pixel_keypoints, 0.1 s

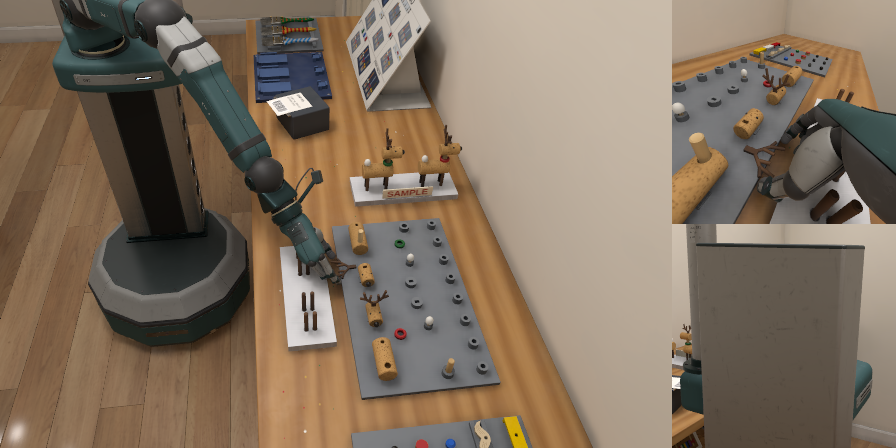R -5 89 1138, 50 54 68, 17 70 -69, 36, tips 15 12 124, 15 82 125, 6 44 74. Base. Camera 1707, 2 -71 -71

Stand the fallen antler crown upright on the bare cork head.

R465519502493548503499582500t500500500i500500500m500500500 B500500500
